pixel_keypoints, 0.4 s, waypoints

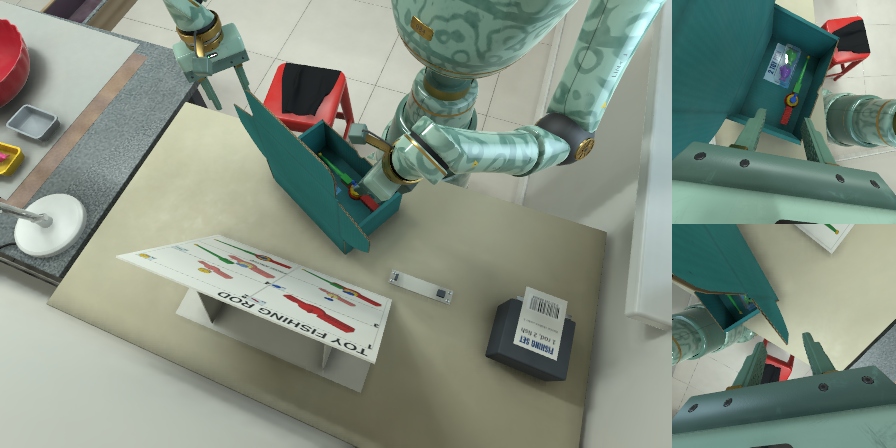R -201 -245 725, 12 48 87, -91 40 -9, 51. L 65 -86 707, -29 6 95, 63 -74 24, 50. Base. Camera 1581, -4 -40 -92

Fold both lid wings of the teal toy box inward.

R370225500 L599516356568484376545534380 B500500500
